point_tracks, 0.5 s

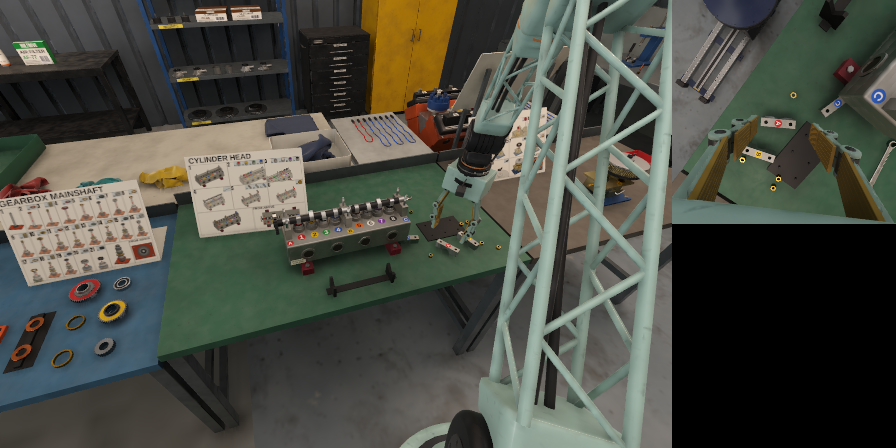R 391 16 1026, -2 74 68, -73 -47 50, 95. Base. Head -16 43. Camera 1621, 0 -73 -68
0: (459.3, 200.1, 0.945)
1: (464.9, 235.9, 0.997)
2: (434.0, 219.8, 1.054)
base: (0.000, 0.000, 0.000)
head: (-0.279, 0.753)

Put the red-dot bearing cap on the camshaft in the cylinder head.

0: (459.7, 210.0, 0.971)
1: (466.0, 243.8, 1.025)
2: (435.1, 228.6, 1.080)
